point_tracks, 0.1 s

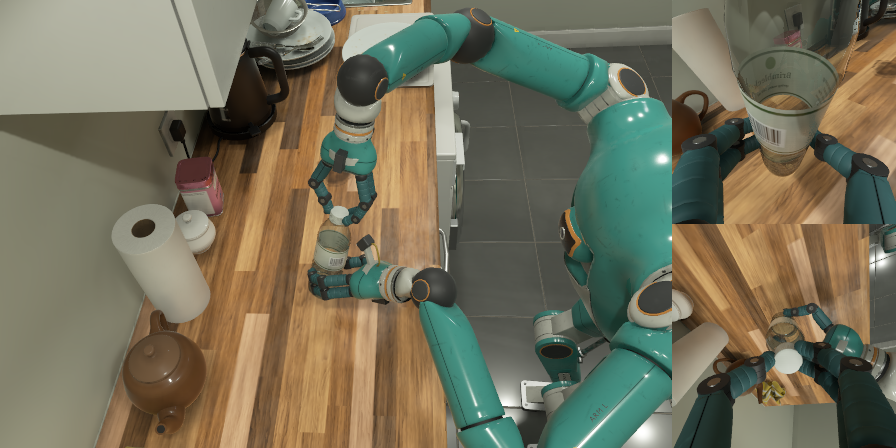R 4 -24 984, -14 77 62, 91 35 -22, 19, tips 0 -16 145, 12 19 146, -12 21 146. L -14 86 1073, -70 -7 71, 68 -39 63, 44, tips 0 30 144, 12 -30 146, -12 -31 146. Camera 983, -10 -63 -77
0: (348.5, 147.7, 0.909)
1: (326.5, 204.7, 0.988)
2: (347.9, 212.8, 0.979)
3: (0.000, -0.016, 0.145)
4: (0.012, 0.019, 0.146)
5: (-0.012, 0.021, 0.146)
10: (376.7, 279.3, 0.987)
11: (339.0, 262.5, 1.093)
12: (315.0, 277.8, 1.053)
13: (0.000, 0.030, 0.144)
14: (0.012, -0.030, 0.146)
15: (-0.012, -0.031, 0.146)

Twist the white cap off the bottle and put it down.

0: (348.0, 146.7, 0.908)
1: (329.4, 207.2, 0.981)
2: (343.8, 208.5, 0.984)
3: (0.000, 0.017, 0.124)
4: (0.012, -0.009, 0.133)
5: (-0.012, -0.009, 0.132)
10: (376.8, 279.3, 0.988)
11: (336.4, 264.2, 1.088)
12: (317.9, 275.9, 1.057)
13: (0.000, -0.005, 0.129)
14: (0.012, -0.001, 0.136)
15: (-0.012, -0.001, 0.136)
